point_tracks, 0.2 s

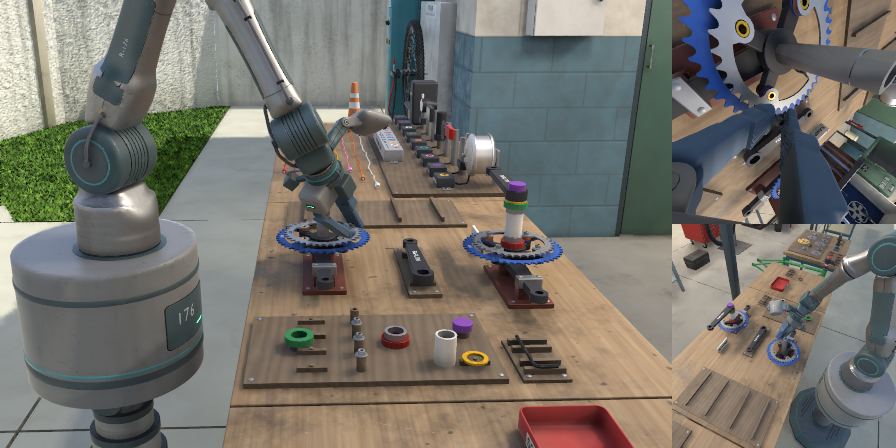R 31 -1 1324, 37 60 71, 48 -78 41, 13. Base. Camera 513, 0 -95 -32
0: (327.8, 181.2, 1.239)
1: (347.5, 229.1, 1.318)
2: (355.9, 215.4, 1.331)
base: (0.000, 0.000, 0.000)

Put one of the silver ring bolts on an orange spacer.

0: (326.3, 181.1, 1.241)
1: (346.6, 228.0, 1.320)
2: (353.8, 216.1, 1.332)
